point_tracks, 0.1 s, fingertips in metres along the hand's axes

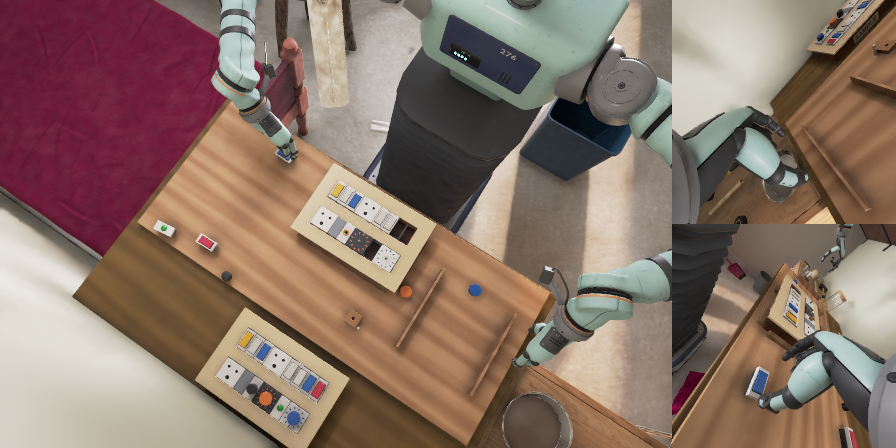R -119 -174 1092, 0 25 97, 66 73 -19, 38, tips 12 4 104, 13 73 106, 5 36 62. L 352 228 909, 0 25 97, 56 -80 21, 36, tips 13 -6 104, 13 -73 105, 5 -37 63. Base. Camera 1107, 0 -24 -97
0: (275.6, 121.6, 0.976)
1: (273.8, 136.6, 1.097)
2: (290.4, 154.5, 1.087)
3 thumb: (0.012, 0.004, 0.104)
4 index: (0.013, 0.073, 0.106)
5 middle: (0.005, 0.036, 0.062)
10: (551.3, 344.6, 0.792)
11: (530.5, 332.1, 0.914)
12: (516.1, 357.9, 0.903)
13 thumb: (0.013, -0.006, 0.104)
14 index: (0.013, -0.073, 0.105)
15 middle: (0.005, -0.037, 0.063)
base: (0.000, 0.000, 0.000)

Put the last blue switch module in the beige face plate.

0: (275.6, 123.4, 0.983)
1: (272.5, 139.3, 1.104)
2: (291.7, 154.7, 1.095)
3 thumb: (0.013, 0.005, 0.104)
4 index: (0.013, 0.073, 0.105)
5 middle: (0.005, 0.037, 0.062)
10: (551.4, 344.5, 0.792)
11: (530.6, 332.0, 0.914)
12: (516.2, 357.8, 0.903)
15 middle: (0.005, -0.036, 0.063)
